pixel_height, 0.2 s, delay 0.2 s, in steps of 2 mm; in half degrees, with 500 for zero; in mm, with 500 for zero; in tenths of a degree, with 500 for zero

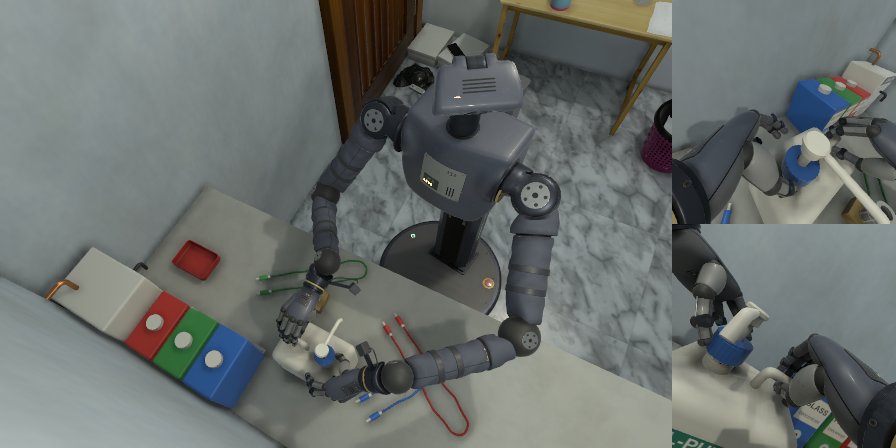R -243 1180 313, -35 73 -59, -36 -68 -64, 10, tips 13 32 124, 20 57 125, 3 57 126, -12 57 122, -28 54 109. L -168 1178 239, -52 64 57, 74 0 67, 72, tips 6 -1 123, 24 -88 126, 6 -88 125, -10 -40 66, -21 -39 60. Base. Camera 2147, -10 87 48, 99 11 0

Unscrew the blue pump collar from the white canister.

R295338484499500499490t503529488i500487495m502488494r500496499l500500500 L323357485500503501491t517490502i500500500m500500500r500499500l500500499 B500500499
